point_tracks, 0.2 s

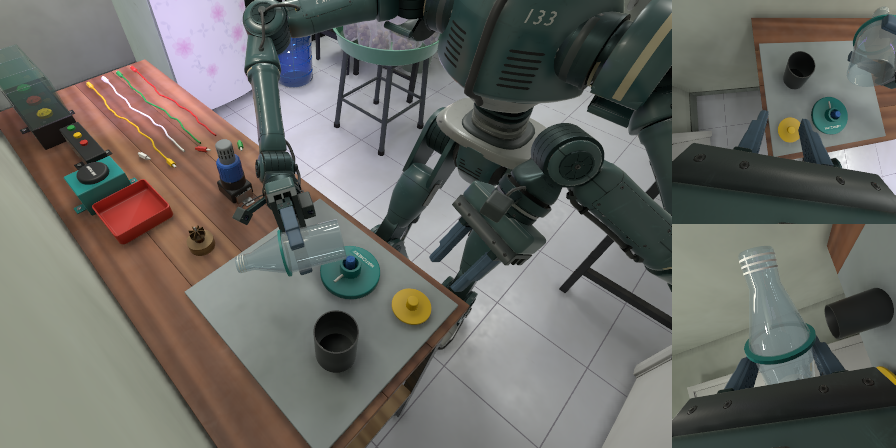R -56 48 601, 29 74 -61, 11 60 79, 64. L 165 65 553, -50 70 51, -42 -71 56, 44. Base. Camera 683, 1 -64 -77
0: (283.8, 199.9, 0.674)
1: (294.3, 238.3, 0.568)
2: (304.3, 267.1, 0.634)
10: (509.4, 208.2, 0.492)
11: (436.2, 251.4, 0.571)
12: (462.3, 285.6, 0.535)
base: (0.000, 0.000, 0.000)

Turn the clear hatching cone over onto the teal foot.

0: (303.6, 188.8, 0.687)
1: (305.6, 228.7, 0.583)
2: (334.8, 248.0, 0.641)
10: (494.2, 219.2, 0.509)
11: (428.8, 260.0, 0.593)
12: (453.7, 293.2, 0.557)
